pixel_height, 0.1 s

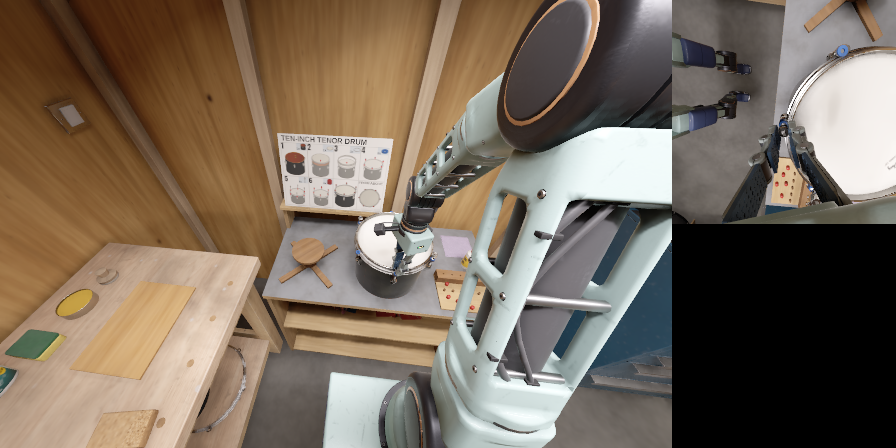R 190 571 382, 1 100 0, -26 0 96, 14. Base. Camera 809, 0 71 70, 100 0 0

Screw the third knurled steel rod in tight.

R398266238500558501493 B500500500
